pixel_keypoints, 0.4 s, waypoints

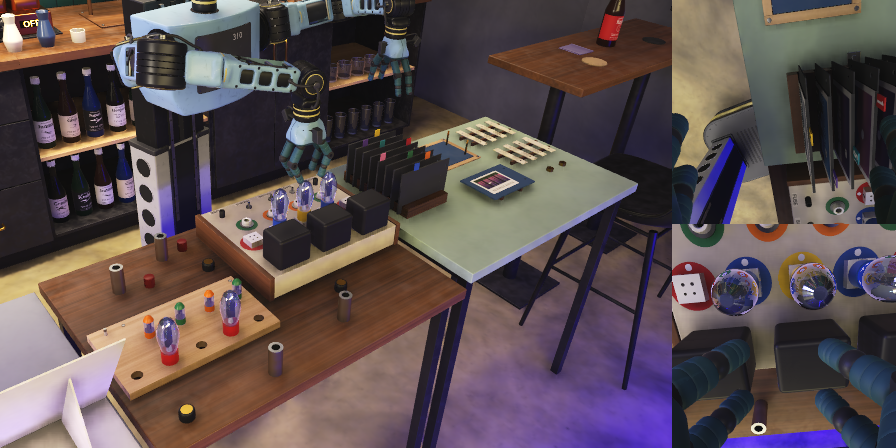R -68 -120 1487, -3 84 54, 81 -30 51, 40, tips 18 -28 131, 19 29 131, -19 29 131, -19 -28 131. L 152 -400 1842, -7 84 54, 54 49 -69, 112, tips 19 66 131, 19 -66 131, -19 -66 131, -19 66 131. Base. Camera 952, 7 -84 -54

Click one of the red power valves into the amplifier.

R430410423415490426444479426i500500500m500500500r500500500 L557227500566301500539278500 B500500500
